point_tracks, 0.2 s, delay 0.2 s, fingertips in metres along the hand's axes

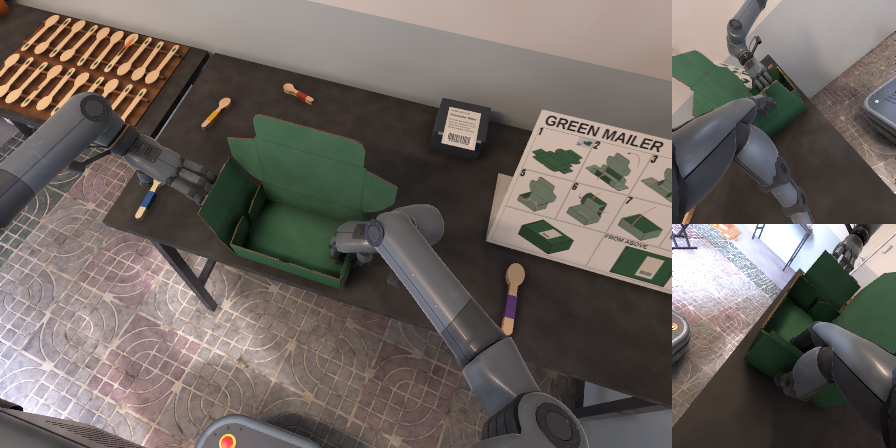R 32 77 923, 0 47 88, -94 -31 16, 3, tips 17 40 121, 25 59 123, 6 60 123, -14 62 120. L -332 -63 928, 13 50 86, -93 -23 27, 96, tips 17 37 106, 32 -130 107, 6 -131 107, -20 -130 104. Base. Camera 1659, 0 -47 -88
0: (352.3, 234.1, 0.817)
1: (355.2, 261.4, 0.921)
2: (344.9, 257.9, 0.925)
3 thumb: (0.017, 0.040, 0.121)
4 index: (0.025, 0.059, 0.123)
5 middle: (0.006, 0.060, 0.123)
6 ring: (-0.014, 0.062, 0.120)
10: (149.3, 157.7, 0.825)
11: (154.8, 187.4, 0.944)
12: (200.7, 199.2, 0.912)
13 thumb: (0.017, 0.037, 0.106)
14 index: (0.032, -0.130, 0.107)
15 middle: (0.006, -0.131, 0.107)
16 ring: (-0.020, -0.130, 0.104)
base: (0.000, 0.000, 0.000)

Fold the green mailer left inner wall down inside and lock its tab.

0: (352.6, 235.5, 0.823)
1: (355.1, 262.5, 0.928)
2: (346.1, 259.4, 0.931)
3 thumb: (0.022, 0.069, 0.106)
4 index: (0.023, 0.041, 0.115)
5 middle: (0.006, 0.051, 0.120)
6 ring: (-0.014, 0.061, 0.119)
10: (150.6, 156.4, 0.825)
11: (155.9, 186.4, 0.944)
12: (201.9, 198.0, 0.912)
13 thumb: (0.017, 0.036, 0.107)
14 index: (0.032, -0.130, 0.106)
15 middle: (0.006, -0.131, 0.108)
16 ring: (-0.021, -0.131, 0.104)
